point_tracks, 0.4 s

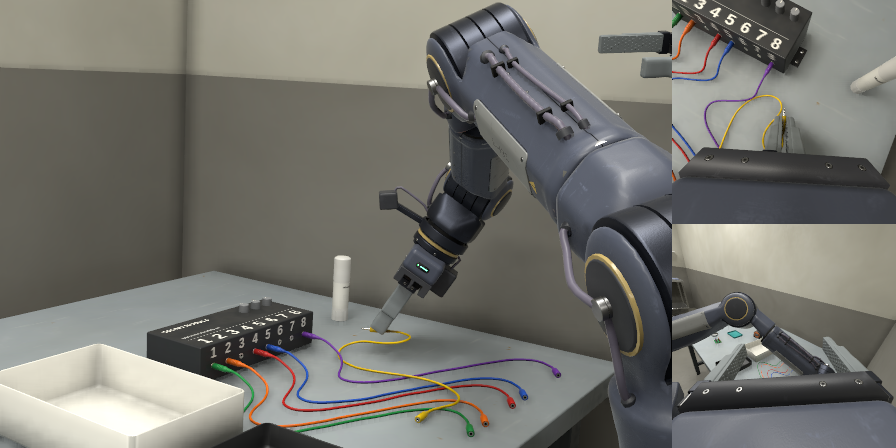R 326 -187 975, -99 5 -9, -10 -39 92, 110. L 62 132 1182, -54 81 24, 20 -16 97, 5. Camera 371, 5 -98 -17
0: (732.7, 50.6, 0.985)
1: (654.7, 67.4, 0.915)
2: (606.8, 42.2, 1.034)
10: (431.8, 249.6, 1.152)
11: (382.7, 318.4, 1.194)
12: (379.9, 323.5, 1.170)

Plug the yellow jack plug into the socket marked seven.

0: (732.1, 50.4, 0.985)
1: (653.9, 67.4, 0.915)
2: (606.2, 42.1, 1.034)
10: (373.7, 256.2, 1.081)
11: (334.2, 325.6, 1.141)
12: (325.2, 328.9, 1.125)
